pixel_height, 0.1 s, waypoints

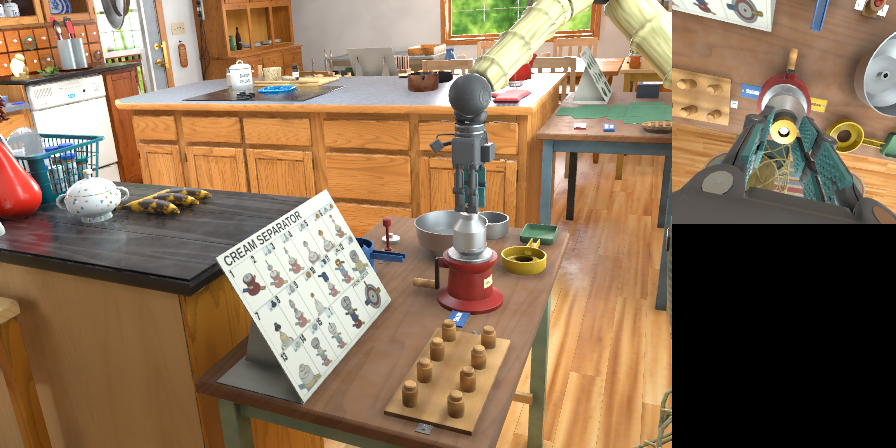R 265 429 1287, 1 100 -1, 53 0 85, 34. Base. Camera 668, -2 34 94, 100 7 0

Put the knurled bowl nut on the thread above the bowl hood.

R469200239501450500508 B500500500
